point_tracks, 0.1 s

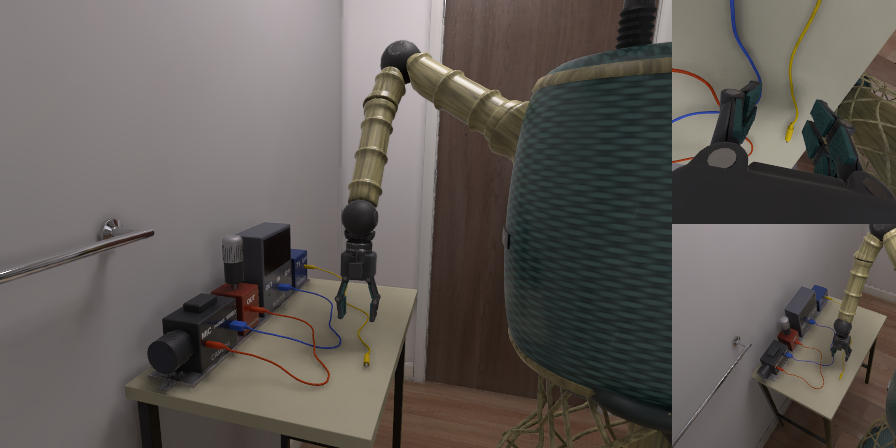R 53 214 998, -2 99 10, 98 4 -22, 64. Base. Camera 495, 0 -98 -20
0: (357.8, 262.2, 0.985)
1: (339.8, 308.9, 1.007)
2: (373.7, 311.9, 0.989)
base: (0.000, 0.000, 0.000)

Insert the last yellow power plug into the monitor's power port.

0: (363.5, 273.5, 0.948)
1: (345.1, 322.8, 0.963)
2: (380.8, 324.3, 0.955)
